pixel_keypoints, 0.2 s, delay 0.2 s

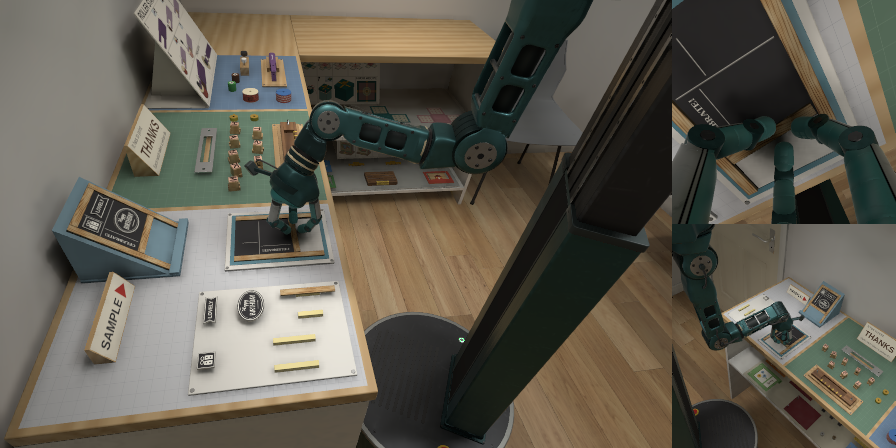R -88 1 844, -9 66 74, 78 -42 47, 17, tips 0 -18 152, 14 8 152, -14 8 152. Base. Camera 1456, 7 -73 -68

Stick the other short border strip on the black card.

R458432490449503489466489493t500499501i501501500m499501500 B500500500
